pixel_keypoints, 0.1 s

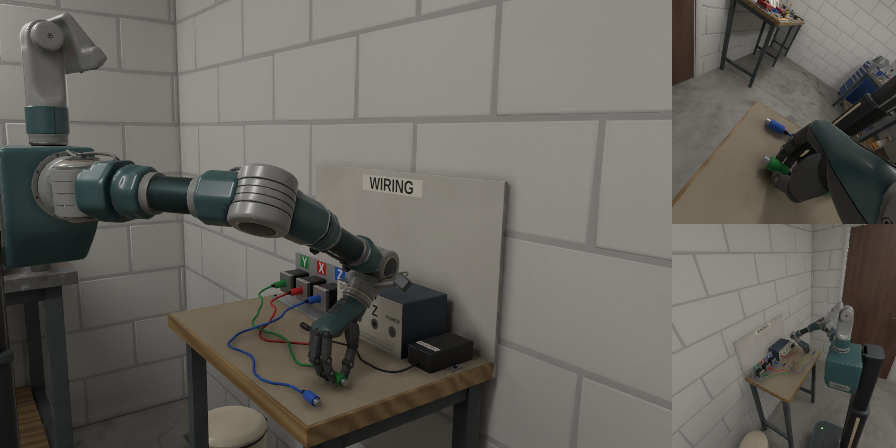R 3 275 1009, 1 100 1, -82 1 -57, 12, tips 16 34 124, 20 61 126, 3 61 126, -12 56 122, -28 57 109. Base. Camera 459, 1 -99 -16

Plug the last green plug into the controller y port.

R499611502504707499496709505t501522492i500486495m500494498r500499500l500499500 B500500500
